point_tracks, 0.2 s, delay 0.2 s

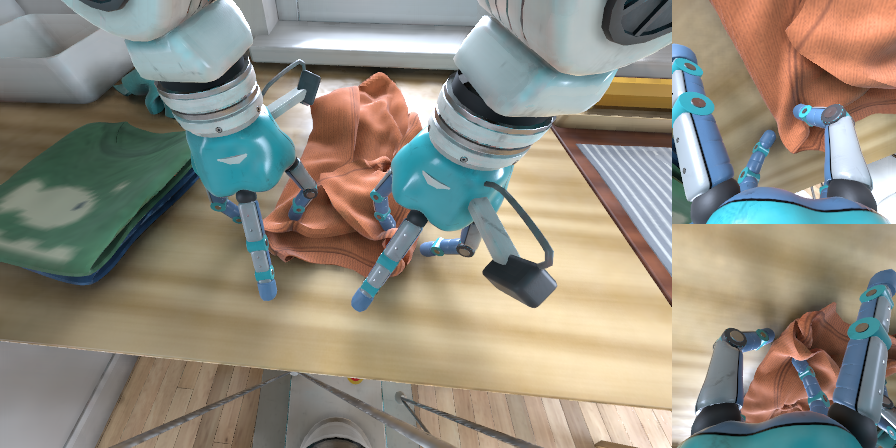R 79 12 262, -6 53 85, -79 -55 28, 32, tips 0 -23 123, 95 0 110, 0 23 123, -97 0 108. L -73 -10 278, 7 55 83, 99 -14 1, 32, tips 0 23 123, 96 0 109, 0 -23 123, -93 0 111. Base. Head 0 56. Camera 240, 0 -56 -83
0: (465.1, 145.9, 0.160)
1: (429.2, 247.6, 0.254)
2: (387.4, 220.7, 0.269)
3: (0.000, -0.023, 0.123)
4: (0.095, 0.000, 0.110)
5: (0.000, 0.023, 0.123)
6: (-0.097, 0.000, 0.108)
10: (226.7, 119.8, 0.179)
11: (294.8, 211.0, 0.279)
12: (250.0, 217.2, 0.278)
13: (0.000, 0.023, 0.123)
14: (0.096, 0.000, 0.109)
15: (0.000, -0.023, 0.123)
16: (-0.093, 0.000, 0.111)
base: (0.000, 0.000, 0.000)
head: (0.002, 0.977)

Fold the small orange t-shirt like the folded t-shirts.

0: (463.6, 148.1, 0.162)
1: (429.0, 248.6, 0.256)
2: (386.8, 221.4, 0.271)
4: (0.097, 0.000, 0.108)
5: (0.000, 0.024, 0.122)
10: (228.3, 123.5, 0.181)
11: (295.2, 212.5, 0.281)
12: (250.7, 218.7, 0.281)
13: (0.000, 0.024, 0.123)
14: (0.096, 0.000, 0.108)
16: (-0.096, 0.000, 0.108)
